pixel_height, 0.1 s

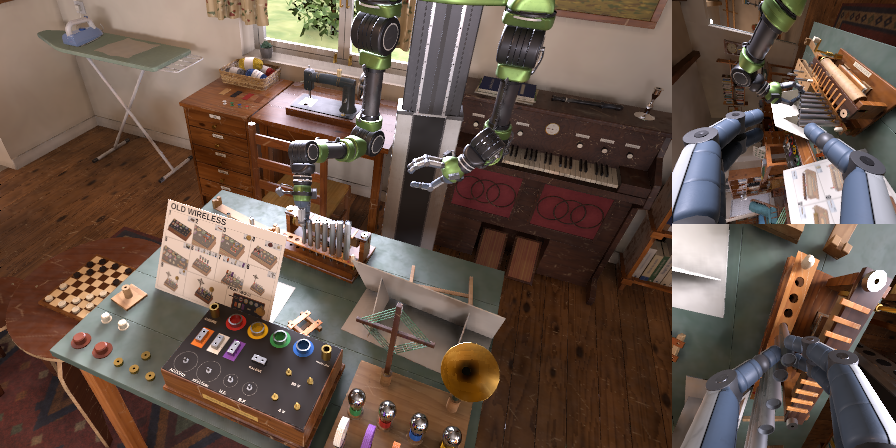R -76 950 1157, 1 100 6, 5 -6 100, 5, tips 0 -11 145, 12 9 146, -12 13 146. L 271 776 1177, -96 27 4, 27 96 4, 44, tips 0 31 145, 12 -31 147, -12 -30 147. Base. Camera 1133, 2 64 77, 100 -3 0

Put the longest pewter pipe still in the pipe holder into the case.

R303221175500500500495t500507497i500496499m500490496 L413175357500500500499t500500500i500500499m500500500 B500500500
